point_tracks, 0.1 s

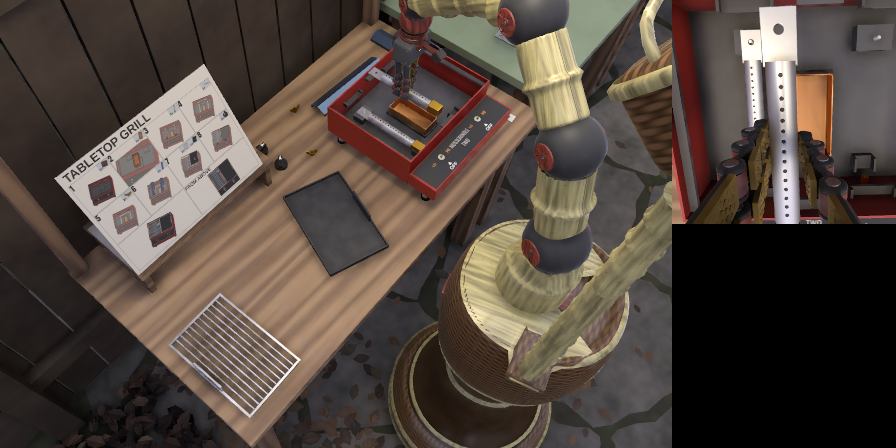R 181 -356 1593, 0 50 87, 64 -66 39, 24. Base. Camera 2218, 0 -50 -87
0: (409.5, 52.4, 1.489)
1: (399.4, 91.5, 1.585)
2: (409.5, 81.7, 1.602)
base: (0.000, 0.000, 0.000)

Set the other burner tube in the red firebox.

0: (423.2, 38.6, 1.513)
1: (415.4, 75.1, 1.613)
2: (419.9, 70.7, 1.621)
